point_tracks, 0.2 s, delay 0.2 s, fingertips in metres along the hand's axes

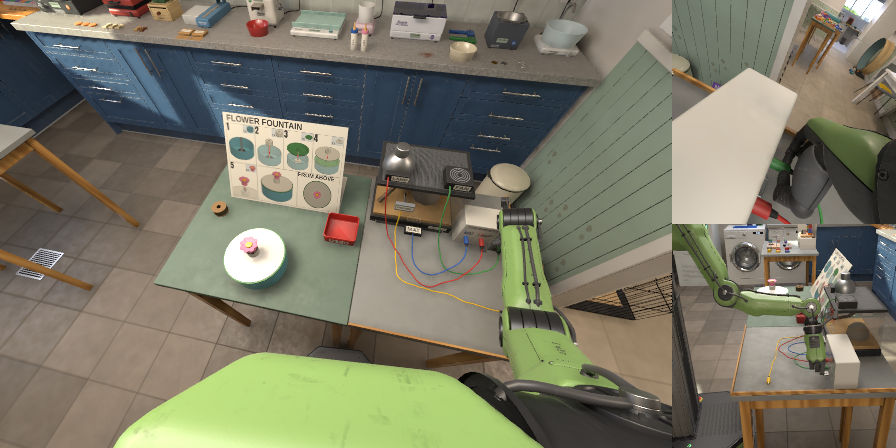R 513 91 786, -16 39 91, 95 32 4, 2, tips 17 34 106, 19 57 108, 7 45 63, -10 43 56. Base. Camera 743, 0 -54 -84
0: (527.4, 238.9, 0.677)
1: (491.5, 250.1, 0.785)
2: (497.8, 252.3, 0.786)
3 thumb: (0.017, 0.034, 0.106)
4 index: (0.019, 0.057, 0.108)
5 middle: (0.007, 0.045, 0.063)
6 ring: (-0.010, 0.043, 0.056)
base: (0.000, 0.000, 0.000)

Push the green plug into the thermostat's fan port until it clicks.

0: (527.1, 235.4, 0.680)
1: (491.1, 246.6, 0.789)
2: (496.8, 248.6, 0.790)
3 thumb: (0.022, 0.059, 0.091)
4 index: (0.024, 0.035, 0.091)
6 ring: (-0.010, 0.043, 0.057)
